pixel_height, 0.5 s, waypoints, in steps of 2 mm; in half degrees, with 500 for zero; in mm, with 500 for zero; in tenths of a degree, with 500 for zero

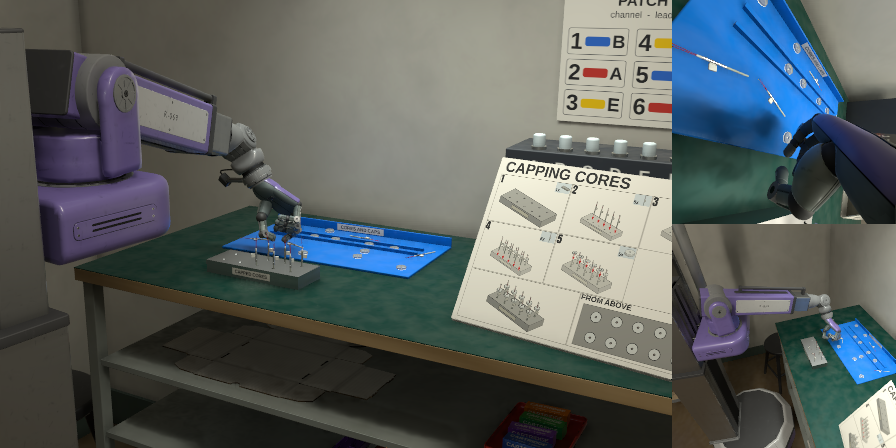R -119 504 1723, 2 85 -53, 84 27 47, 2, tips 18 32 104, 18 63 105, 7 37 87, -9 31 78, -19 32 70. Base. Camera 1341, 0 26 97, 100 0 0

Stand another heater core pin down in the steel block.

R287238413572499527499i500500500m500499500r500500499l501500500 B500500500
